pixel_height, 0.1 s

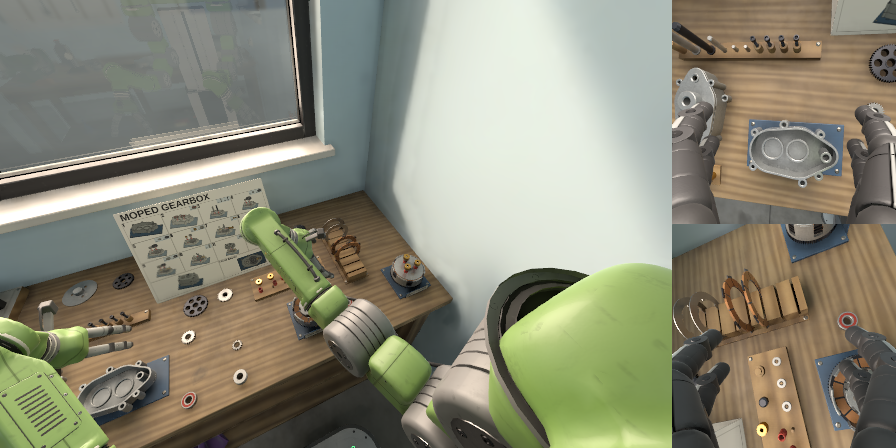R -43 623 465, 50 82 28, 19 21 -96, 114, tips 18 -66 147, 18 65 147, -18 64 147, -18 -65 146. L -553 606 197, -29 91 30, 89 15 43, 126, tips 18 74 147, 18 -74 147, -18 -74 147, -18 74 147. Base. Camera 770, 0 72 70, 100 0 0

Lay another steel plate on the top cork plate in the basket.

R325245145512534532501i500500500m500501500r500500500 L085349165500500500500 B500500500
